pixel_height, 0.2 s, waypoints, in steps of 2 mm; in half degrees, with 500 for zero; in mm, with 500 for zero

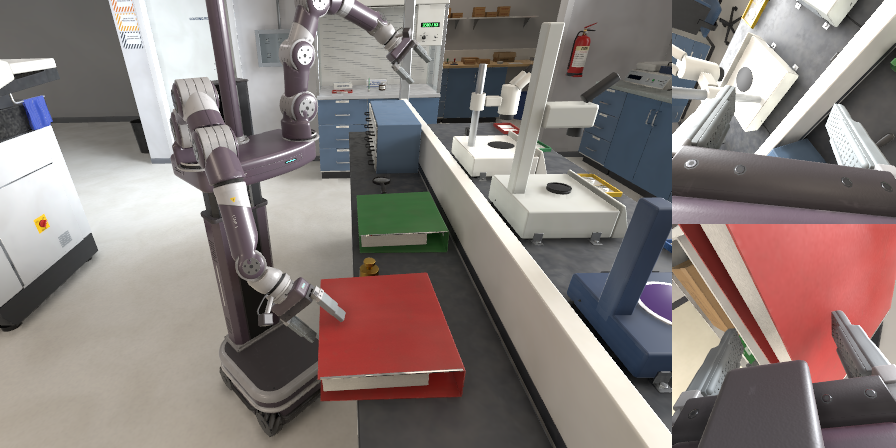R -41 621 654, 71 69 -13, 68 -72 -13, 94. L 303 166 1499, 72 69 -3, -64 65 -40, 94. Camera 1536, -1 48 88, 100 2 0

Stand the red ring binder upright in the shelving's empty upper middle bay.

R322327455495499481500 L417069685
